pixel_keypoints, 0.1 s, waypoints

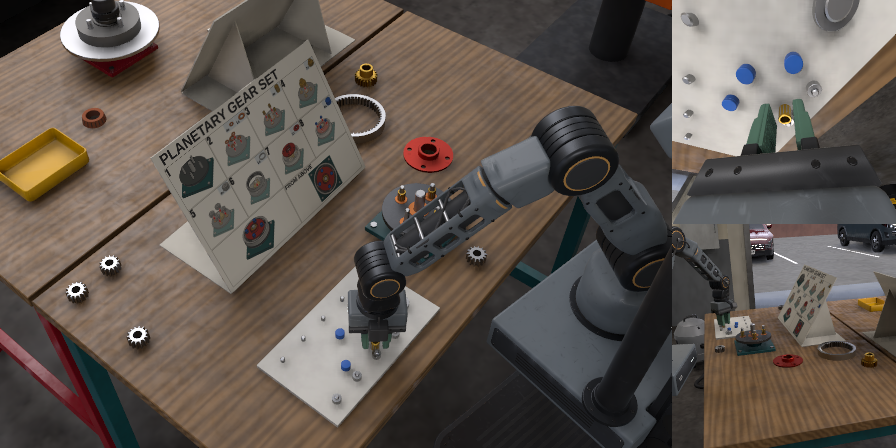R 68 194 1356, 0 65 76, 100 -2 1, 24. Base. Camera 1189, 0 -65 -76

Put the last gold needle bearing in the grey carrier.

R541608503526668502550667502
